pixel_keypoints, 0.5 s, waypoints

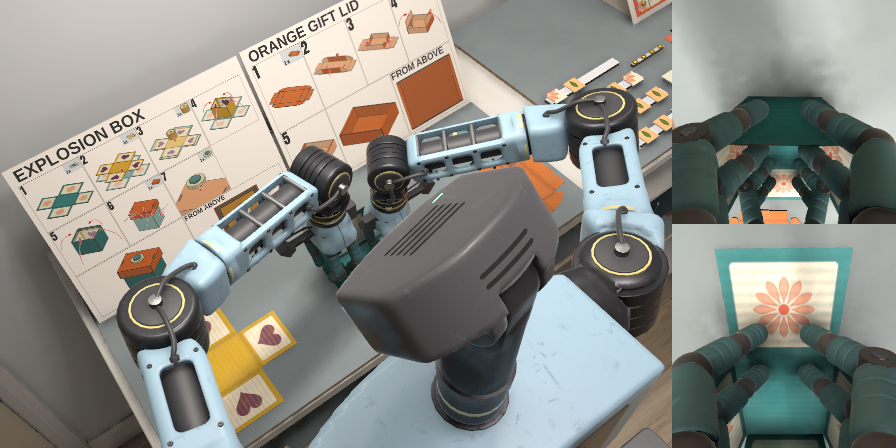R 95 41 1217, 7 60 80, 58 63 -52, 23, tips 19 -19 131, 19 19 131, -19 20 131, -19 -20 131. L -2 63 1132, 8 59 80, -58 -63 52, 23, tips 18 19 132, 19 -19 131, -19 -20 131, -19 20 131. Base. Camera 1870, -8 -60 -80

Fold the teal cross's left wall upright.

R575443501565495502583520499t500499501i500500500m500502501r500500501 L491532550490579545504603546t500500500i500500500m500500501r500501500 B500500500
